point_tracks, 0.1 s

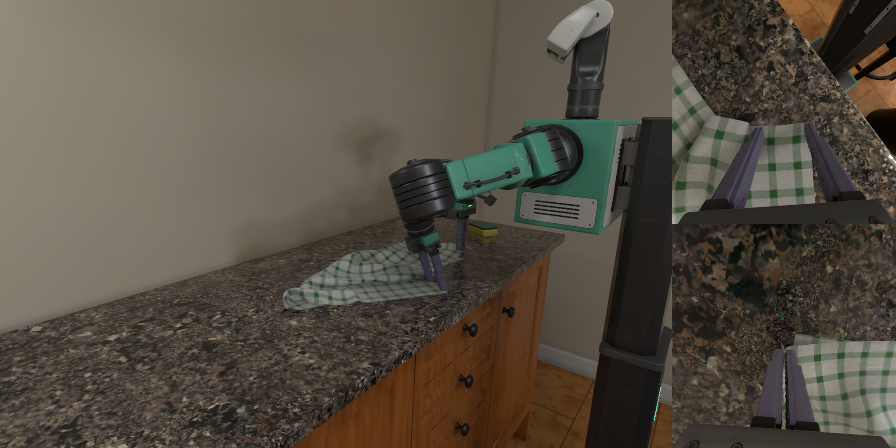R 379 67 1283, 0 97 24, -75 16 -64, 3. L 247 141 1041, 32 89 31, 30 22 -93, 50. Camera 405, 0 -97 -24
0: (462.5, 206.3, 1.254)
1: (461.7, 244.3, 1.290)
2: (457.5, 245.7, 1.276)
10: (422.6, 237.0, 1.004)
11: (442.6, 284.9, 1.009)
12: (427.8, 275.3, 1.074)

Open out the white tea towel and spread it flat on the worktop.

0: (462.5, 206.3, 1.255)
1: (462.0, 244.2, 1.292)
2: (457.3, 245.8, 1.276)
10: (422.6, 240.9, 1.004)
11: (442.8, 288.5, 1.011)
12: (428.1, 278.3, 1.076)
